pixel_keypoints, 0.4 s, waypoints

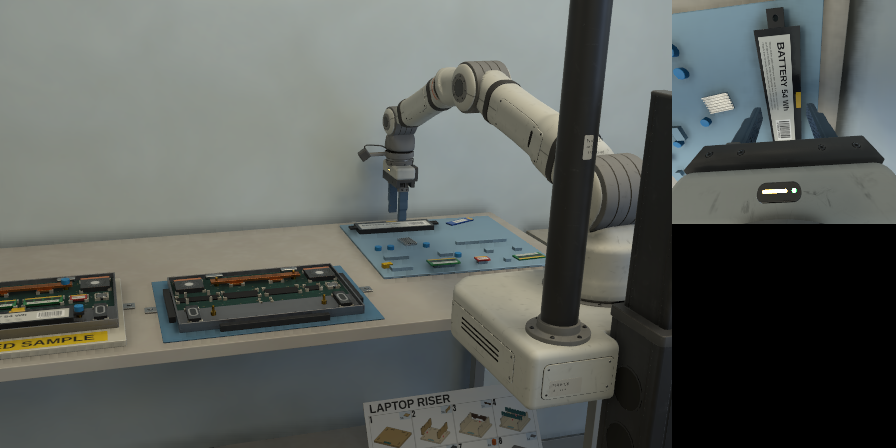R 150 -30 1992, -1 96 29, -24 -29 93, 64. Base. Camera 1430, 1 -95 -30

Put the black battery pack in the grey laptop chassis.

R561424504 B500500500
